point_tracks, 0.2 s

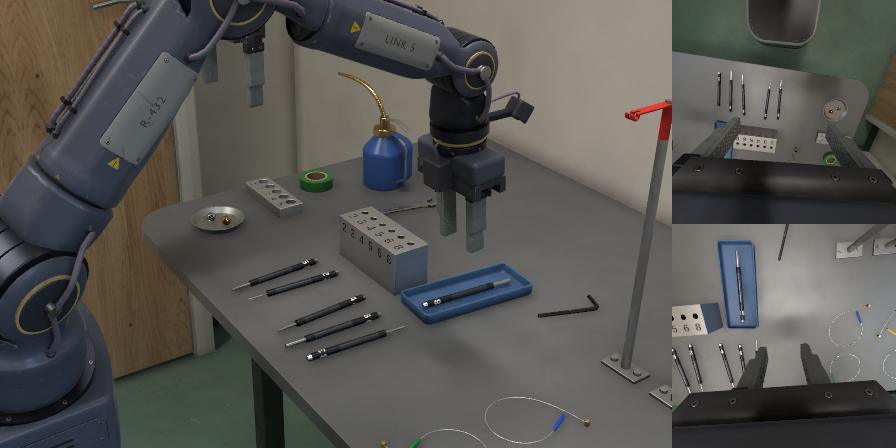R 156 11 1152, 8 87 49, 54 38 -76, 41. L -140 -187 1245, 1 89 46, -58 -37 73, 110. Camera 713, -1 -89 -46
0: (458.9, 144.4, 1.094)
1: (444.9, 222.8, 1.176)
2: (476.4, 241.7, 1.129)
10: (225.4, -5.5, 1.190)
11: (207.5, 71.8, 1.292)
12: (255.7, 97.0, 1.198)

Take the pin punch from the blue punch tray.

0: (458.8, 152.1, 1.140)
1: (453.3, 226.0, 1.222)
2: (478.0, 242.0, 1.181)
10: (225.3, -5.5, 1.190)
11: (207.5, 71.9, 1.292)
12: (255.7, 97.0, 1.198)
